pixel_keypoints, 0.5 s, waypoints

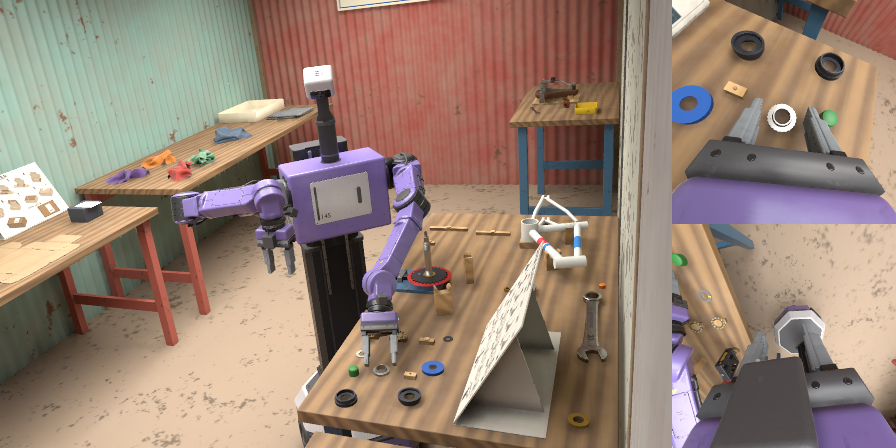R -150 121 1744, 13 93 35, -92 -2 38, 51. L 112 345 1606, -2 88 -47, -98 7 17, 59. Base. Camera 933, -13 -93 -35

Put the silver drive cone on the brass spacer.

R438504500 L542642500528710499559708499 B500500500
